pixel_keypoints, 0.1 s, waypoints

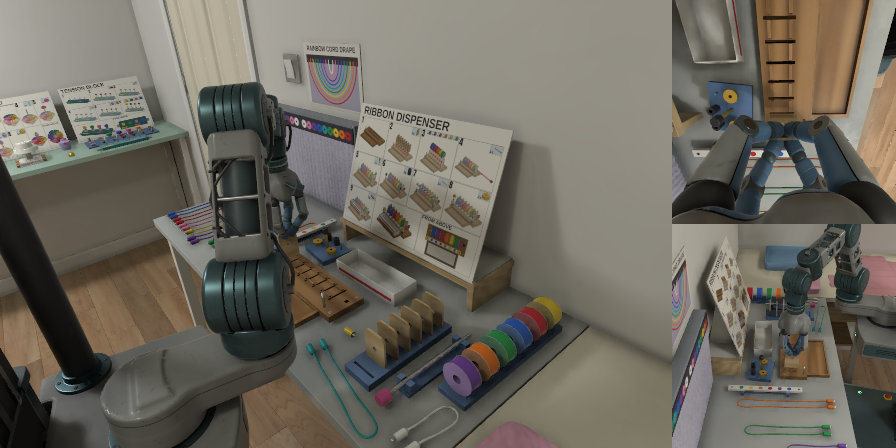R -122 15 1067, 9 88 46, -98 1 18, 7, tips 0 -13 157, 13 0 157, 0 13 157, -13 0 157. Base. Camera 605, -9 -88 -46

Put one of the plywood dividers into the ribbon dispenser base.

R442439503453506504446507503t500506497i489500494m500489494r512500494 B500500500
